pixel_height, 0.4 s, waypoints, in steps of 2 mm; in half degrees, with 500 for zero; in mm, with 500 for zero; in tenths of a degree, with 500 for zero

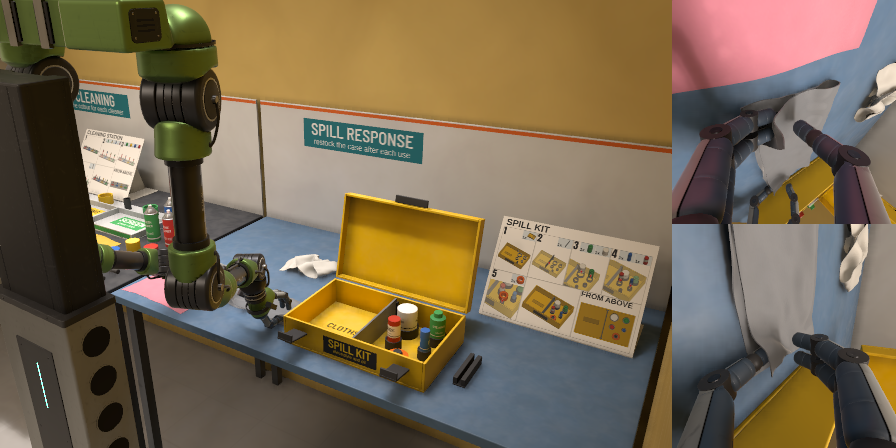R -166 886 1509, 42 64 64, 35 -77 54, 19, tips 0 -19 145, 12 18 146, -12 18 146. L -343 887 1646, 57 80 19, 55 -54 63, 19, tips 0 19 145, 12 -17 146, -12 -17 147. Base. Camera 1736, 0 38 93, 100 1 0

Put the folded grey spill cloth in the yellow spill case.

R268305449500514518499t500500500i500501500m500500500 L211279454509524522499t500500500i500499500m500500500 B500500500
